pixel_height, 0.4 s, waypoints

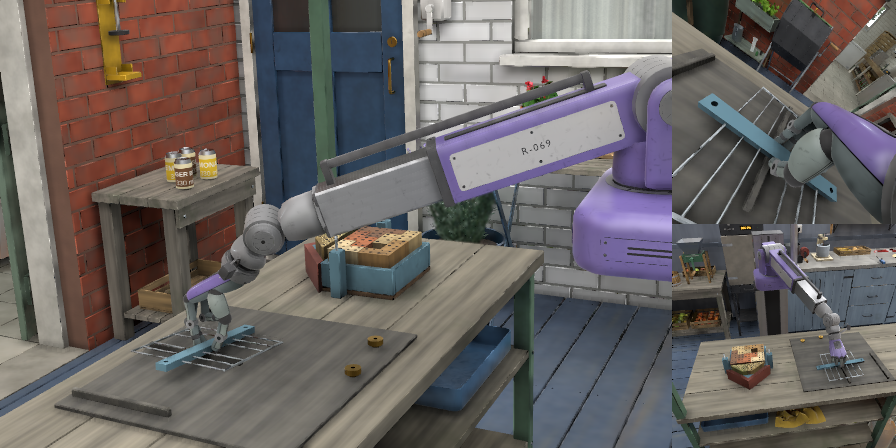R -251 638 1524, -5 99 -10, -88 1 48, 19, tips 16 28 122, 23 61 123, 6 61 123, -8 31 78, -18 32 70. Base. Camera 674, -1 28 96, 100 5 0

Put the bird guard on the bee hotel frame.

R204330056500500500483t502524491i498489497m499490495r500498493l502499493 B500500500
